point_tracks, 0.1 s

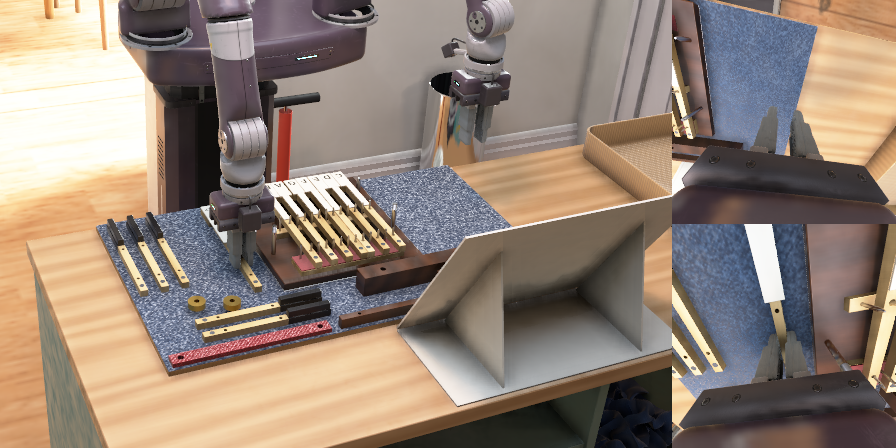R -156 55 1850, -6 84 53, 91 -18 38, 11. L 247 -161 2018, -7 85 52, 91 -16 38, 21. Base. Camera 1919, 6 -85 -53
0: (241.4, 194.1, 1.786)
1: (231.4, 258.1, 1.844)
2: (249.1, 254.6, 1.856)
10: (481.0, 72.6, 1.955)
11: (481.8, 132.3, 2.025)
12: (462.1, 135.4, 2.010)
base: (0.000, 0.000, 0.000)

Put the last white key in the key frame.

0: (241.6, 188.0, 1.780)
1: (234.8, 251.9, 1.840)
2: (246.3, 249.6, 1.848)
